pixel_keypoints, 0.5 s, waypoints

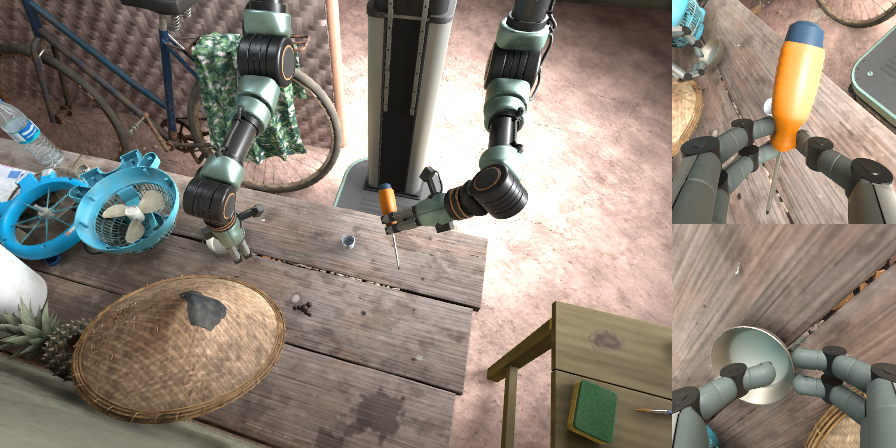R -230 43 889, -5 36 93, 50 82 -29, 12, tips 0 -15 130, 12 14 131, -12 14 131. L 121 -1 812, -63 22 75, 73 -16 66, 11, tips 0 16 144, 12 -14 146, -12 -10 146. Camera 1497, -7 -53 -85

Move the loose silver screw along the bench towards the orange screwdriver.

R403451545416483536418504526t500500500i500500500m500501500 L597468565557491552550488564t500477488i500522489m500510496
